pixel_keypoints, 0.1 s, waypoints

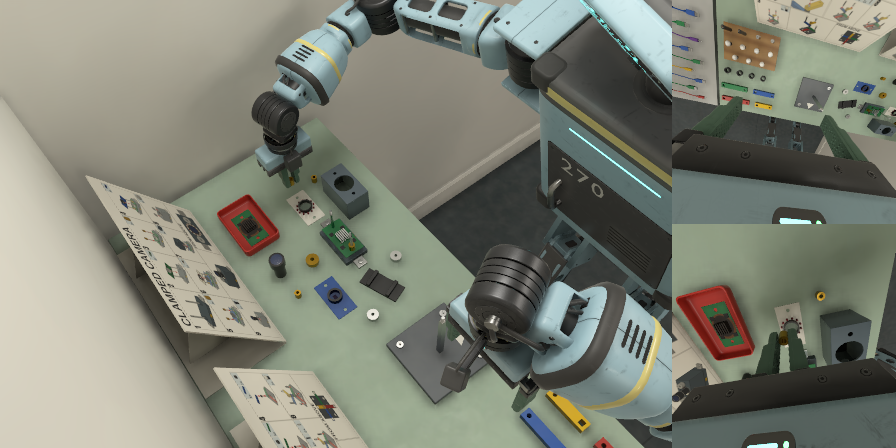R -101 -100 1423, 8 55 83, 81 -52 27, 13. L 194 182 825, 9 55 83, -58 -64 50, 110. Base. Camera 1208, -9 -55 -83

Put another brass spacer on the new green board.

R471396452475453456482446454 L659651500615655500685768500 B500500500
